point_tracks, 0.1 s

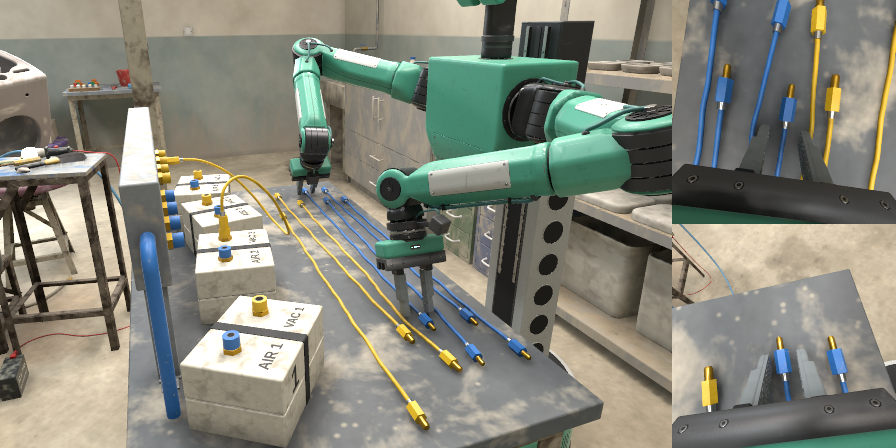R -90 -104 1516, -17 57 81, 95 -13 29, 30. L 140 144 876, 12 99 3, -95 13 -29, 34. Base. Camera 1270, -1 -93 -36
0: (310.0, 161.9, 1.419)
1: (296.8, 189.3, 1.509)
2: (312.9, 187.5, 1.523)
10: (407.5, 237.6, 0.872)
11: (401.6, 308.8, 0.869)
12: (429.6, 303.4, 0.884)
base: (0.000, 0.000, 0.000)

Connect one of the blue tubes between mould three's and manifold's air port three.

0: (309.5, 162.3, 1.419)
1: (296.3, 189.7, 1.509)
2: (312.5, 187.9, 1.523)
10: (406.8, 240.2, 0.869)
11: (401.9, 311.5, 0.866)
12: (427.9, 306.4, 0.880)
